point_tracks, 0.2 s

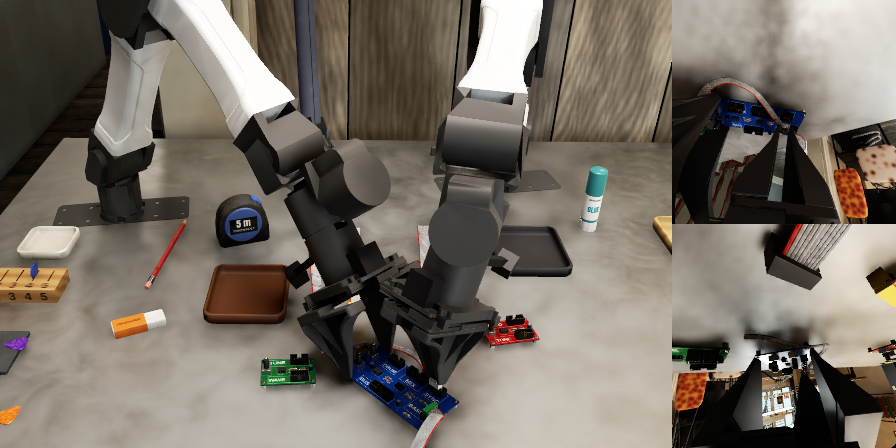R 32 147 795, 44 90 -3, 74 -35 58, 59. L 107 153 740, -30 93 23, 67 37 -64, 11. Camera 550, 0 -86 -52
0: (316.4, 258.5, 0.798)
1: (337.5, 371.7, 0.772)
2: (388.3, 339.7, 0.818)
10: (478.0, 264.6, 0.712)
11: (450.0, 377.9, 0.730)
12: (427.0, 362.7, 0.750)

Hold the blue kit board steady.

0: (316.3, 258.2, 0.798)
1: (338.6, 370.7, 0.773)
2: (387.2, 340.0, 0.817)
10: (478.0, 265.0, 0.715)
11: (446.4, 375.6, 0.735)
12: (430.8, 365.3, 0.749)
